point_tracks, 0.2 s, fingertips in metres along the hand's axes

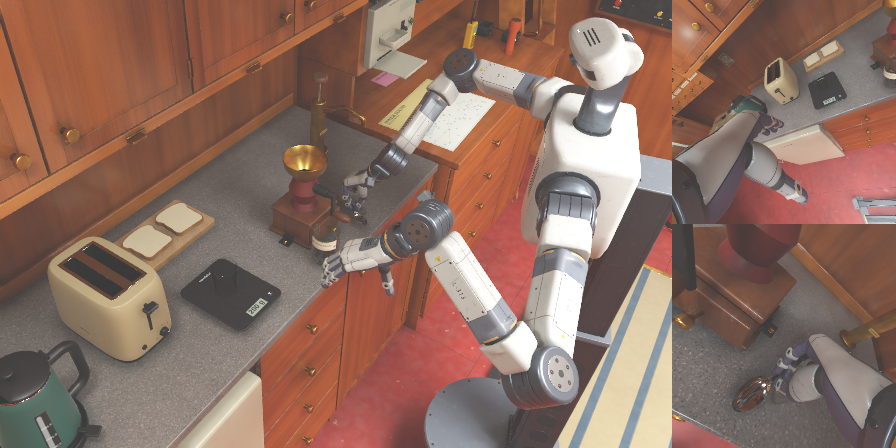R 55 -56 1924, -3 78 63, -86 -34 38, 2, tips 15 38 124, 24 55 125, 6 55 125, -10 41 66, -21 39 59. L 46 112 1210, -5 75 66, 95 24 -19, 96, tips 15 12 123, 21 -106 124, 4 -106 125, -13 -107 122, -28 -104 102. Base. Camera 1261, 5 -75 -66
0: (355.2, 171.8, 1.849)
1: (356.4, 205.7, 1.920)
2: (350.0, 203.3, 1.928)
3 thumb: (0.015, 0.038, 0.124)
4 index: (0.024, 0.055, 0.125)
5 middle: (0.006, 0.055, 0.125)
6 ring: (-0.010, 0.041, 0.066)
7 little: (-0.021, 0.039, 0.059)
10: (364.3, 235.3, 1.131)
11: (388.4, 289.3, 1.199)
12: (330.2, 273.7, 1.221)
13 thumb: (0.015, 0.012, 0.123)
14 index: (0.021, -0.106, 0.124)
15 middle: (0.004, -0.106, 0.125)
16 ring: (-0.013, -0.107, 0.122)
17 little: (-0.028, -0.104, 0.102)
base: (0.000, 0.000, 0.000)

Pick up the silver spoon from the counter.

0: (355.1, 172.9, 1.851)
1: (356.3, 206.7, 1.922)
2: (349.9, 204.3, 1.931)
5 middle: (0.006, 0.056, 0.125)
6 ring: (-0.010, 0.040, 0.066)
7 little: (-0.022, 0.039, 0.059)
